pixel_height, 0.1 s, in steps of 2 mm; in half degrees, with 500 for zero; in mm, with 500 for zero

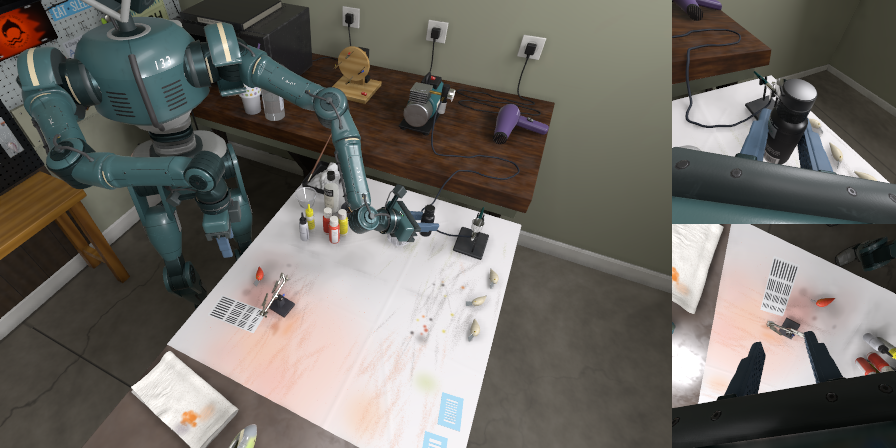R -258 689 596, -1 100 0, -14 0 99, 46. L 243 785 747, 89 35 29, 31 -1 -95, 30. Camera 1723, -1 73 69, 100 2 0

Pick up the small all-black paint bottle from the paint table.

R226242517 L412226468500514499490
